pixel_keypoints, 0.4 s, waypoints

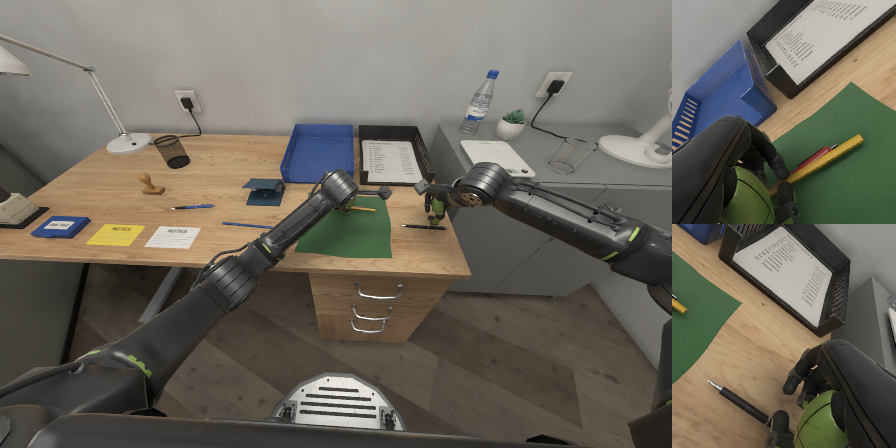R 262 -21 633, -1 67 74, 5 -74 67, 8, tips 17 30 107, 18 63 108, 7 43 74, -10 40 66, -21 39 60. L 35 -51 699, 1 57 82, -9 82 -56, 0, tips 18 -35 106, 19 -52 108, 7 -45 65, -10 -42 57, -22 -42 52. Base. Camera 1230, 0 -67 -74

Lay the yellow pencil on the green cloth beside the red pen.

R606436500592495495589482504t500499500i500500500m500500499r500499499l500500500 L511438512510482511510475511t500496498i501506496m500500500r500500500l500500500 B500500500
